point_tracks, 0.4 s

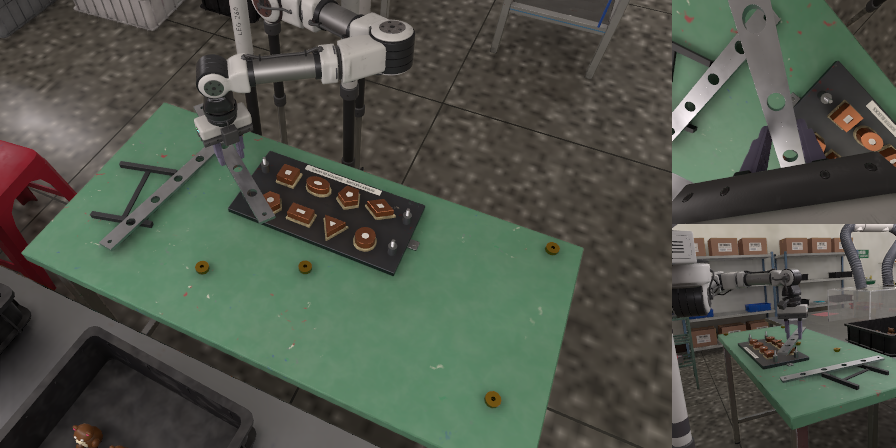R -239 -155 1223, -1 58 81, 88 -39 29, 35. Base. Camera 1023, 0 -58 -81
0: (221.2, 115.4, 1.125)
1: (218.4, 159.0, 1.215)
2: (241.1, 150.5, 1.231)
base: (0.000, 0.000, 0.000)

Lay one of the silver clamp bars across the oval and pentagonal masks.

0: (272.7, 120.6, 1.116)
1: (273.7, 162.1, 1.210)
2: (280.8, 157.0, 1.219)
